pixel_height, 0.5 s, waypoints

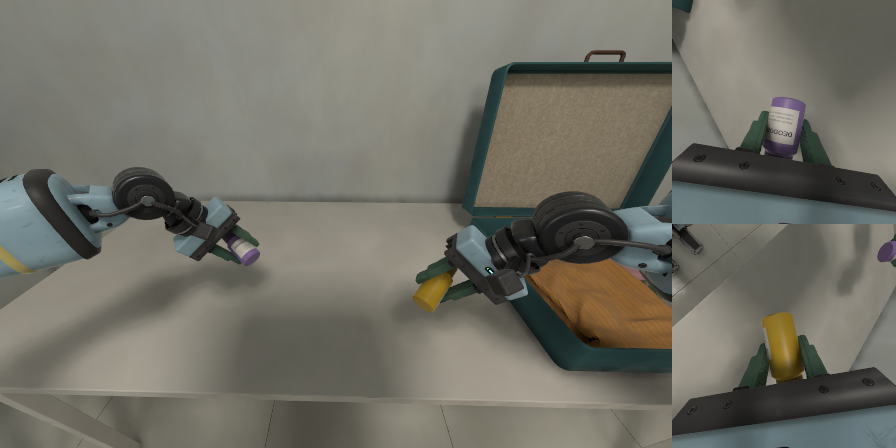R 175 324 271, -53 81 24, -71 -58 40, 39. L -203 330 379, 45 84 32, -67 55 -50, 41. Base. Head 0 34. Camera 522, 0 57 82, 100 0 0

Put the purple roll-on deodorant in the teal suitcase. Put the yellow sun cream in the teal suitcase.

R425280208473526506495 L250251202477479490494 B500500500
